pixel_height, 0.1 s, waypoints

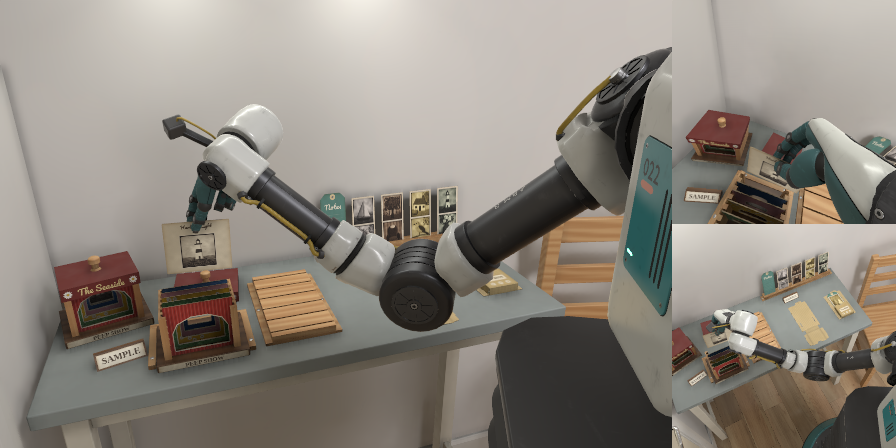R -240 316 791, -40 91 -5, -27 -7 96, 0, tips 16 41 124, 24 53 125, 6 52 125, -10 42 56, -22 41 51. Base. Camera 526, -1 38 93, 100 2 0

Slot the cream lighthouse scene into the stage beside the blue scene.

R187227204500500500500t501514495i498493497m499492496r500500500l500500500 B500500500
